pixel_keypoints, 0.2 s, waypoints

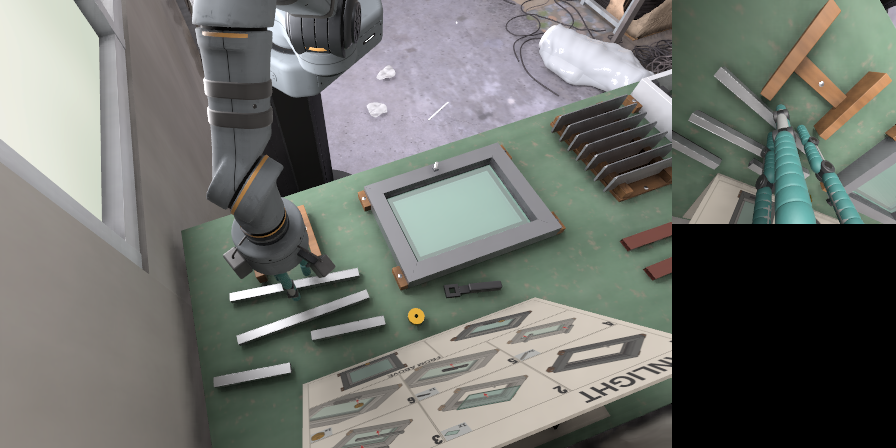R -78 101 690, 9 50 86, -18 -84 51, 43. Base. Camera 661, -9 -50 -86

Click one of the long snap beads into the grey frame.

R442539499458595511456569489 B500500500
